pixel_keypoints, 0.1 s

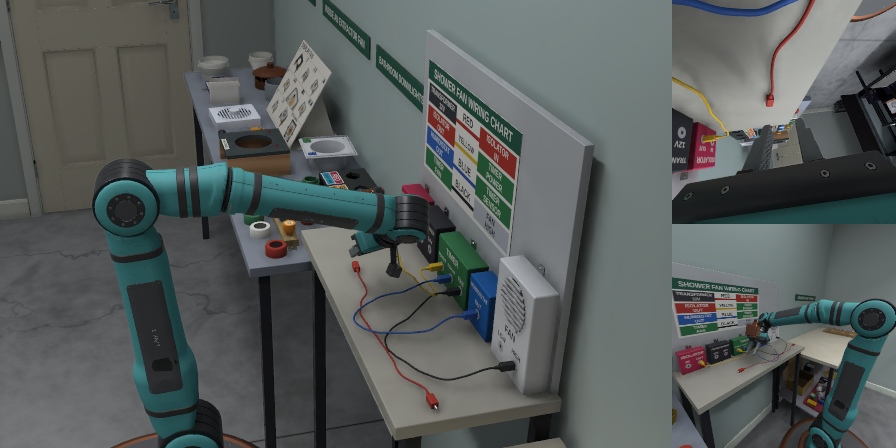R 58 57 1931, -39 30 87, -85 23 -46, 32. Camera 1019, 0 -89 -46

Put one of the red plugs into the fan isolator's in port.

R546513504534532504514541505
